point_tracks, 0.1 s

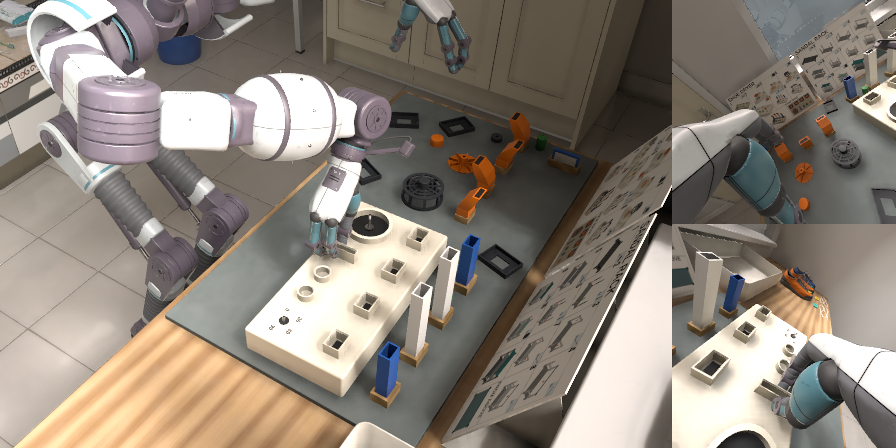R -2 38 1405, -1 74 68, -54 57 -62, 9, tips 26 43 152, 28 72 154, 6 73 154. L 188 -358 1572, -1 73 68, -83 -38 40, 119, tips 22 14 152, 30 -130 154, 6 -130 154. Base. Camera 1077, 1 -73 -68
0: (334.6, 194.7, 1.324)
1: (338.3, 238.8, 1.414)
2: (330.0, 247.6, 1.396)
3: (0.026, 0.043, 0.152)
4: (0.028, 0.072, 0.154)
5: (0.006, 0.073, 0.154)
10: (429.8, 0.0, 1.490)
11: (395.5, 43.9, 1.600)
12: (453.7, 63.1, 1.544)
13: (0.022, 0.014, 0.152)
14: (0.030, -0.130, 0.154)
15: (0.006, -0.130, 0.154)
base: (0.000, 0.000, 0.000)

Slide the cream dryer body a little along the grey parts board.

0: (331.2, 193.0, 1.327)
1: (333.6, 238.3, 1.415)
2: (327.8, 244.4, 1.402)
3: (0.027, 0.082, 0.134)
4: (0.029, 0.044, 0.141)
5: (0.006, 0.058, 0.147)
10: (429.3, -0.4, 1.490)
11: (395.2, 43.6, 1.600)
12: (453.3, 62.7, 1.544)
